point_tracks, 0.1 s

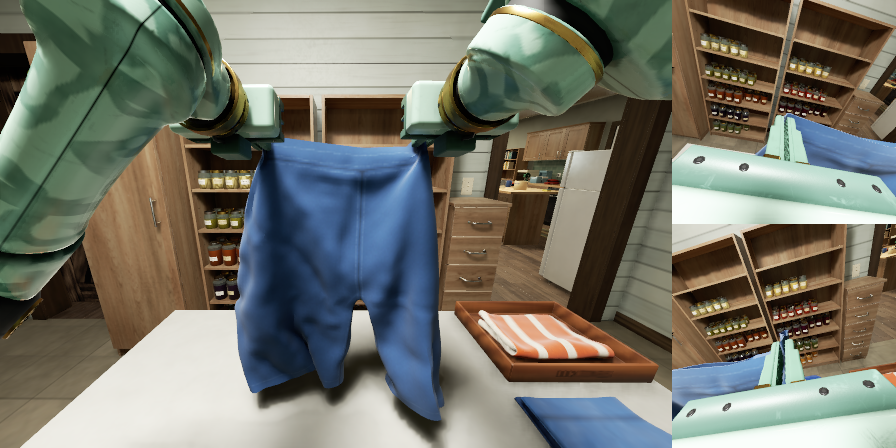R 135 -133 349, 0 -8 100, 100 1 0, 6. L -117 -128 350, 3 -7 100, 100 0 -3, 3. Base. Head 0 14. Camera 481, 0 -97 -25
0: (467.0, 102.6, 0.230)
1: (413.4, 137.8, 0.349)
2: (430.1, 138.0, 0.349)
10: (218.2, 106.1, 0.231)
11: (267.6, 140.9, 0.350)
12: (253.0, 141.0, 0.351)
base: (0.000, 0.000, 0.000)
head: (-0.001, 0.249)

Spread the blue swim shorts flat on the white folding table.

0: (467.8, 102.6, 0.230)
1: (415.4, 137.9, 0.350)
2: (431.0, 138.1, 0.350)
10: (217.4, 105.7, 0.231)
11: (265.2, 140.5, 0.351)
12: (252.5, 140.5, 0.351)
